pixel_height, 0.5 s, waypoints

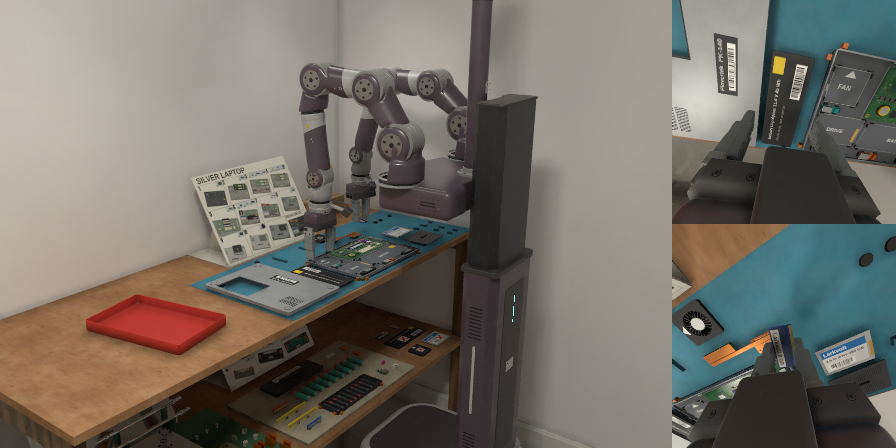R 84 718 2387, 1 100 0, 83 0 56, 29. L -48 696 1976, -1 100 1, 62 0 79, 80. Base. Camera 785, 0 30 95, 100 0 0

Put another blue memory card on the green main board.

R362222068499420500492 L319250089499500500500 B500500500
